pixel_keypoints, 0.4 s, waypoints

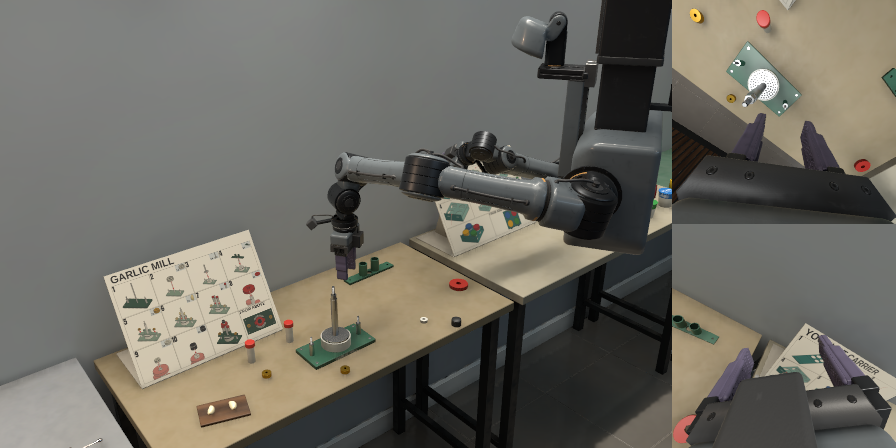R 333 -173 2154, -46 26 85, 35 -82 44, 94. L 28 122 1807, 4 90 43, 36 -41 84, 50. Base. Camera 1919, -4 -90 -43

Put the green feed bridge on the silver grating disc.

R626398500 L524526543521575542530592542 B500500500
